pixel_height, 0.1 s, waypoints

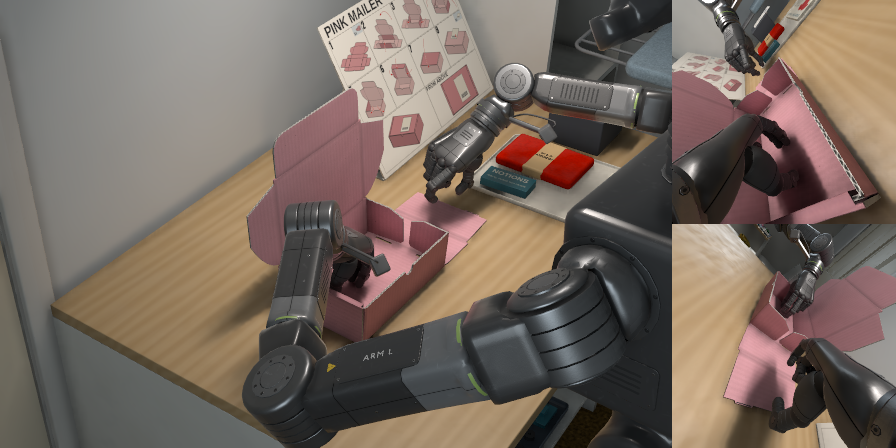R 191 1004 1440, -25 97 -1, -72 -19 -67, 34, tips 15 14 109, 15 81 111, 6 44 74, -10 40 66, -21 39 59. L 20 1026 1226, -11 99 10, -54 2 -84, 41, tips 15 -20 124, 23 -73 125, 7 -77 125, -10 -40 66, -21 -39 60. Base. Camera 1044, 0 59 81, 100 0 0

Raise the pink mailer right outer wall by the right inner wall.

R453198040491484492501t500499501i499501500m500500499r500500500l501500499 L344297002498500500520t501515501i502489501m500500500r500500500l501500499 B500500500
